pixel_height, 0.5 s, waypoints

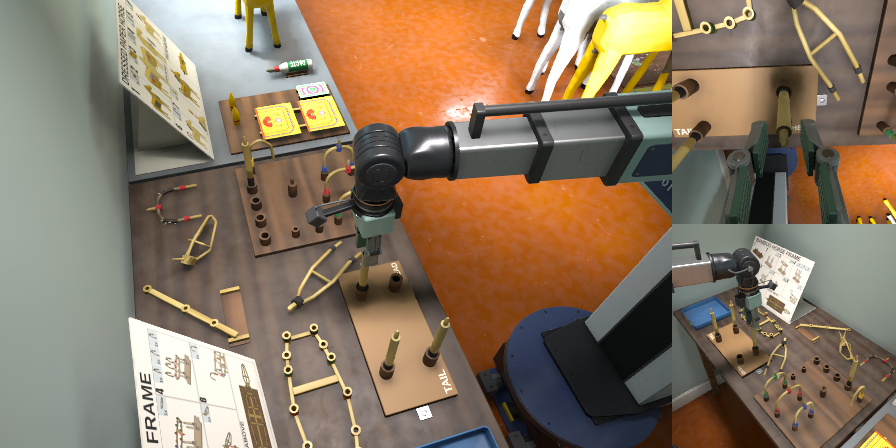R 73 717 508, 0 100 0, -29 0 96, 31. Base. Camera 884, 2 79 62, 100 -3 0

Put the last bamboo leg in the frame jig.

R347217211500500500505 B500500500
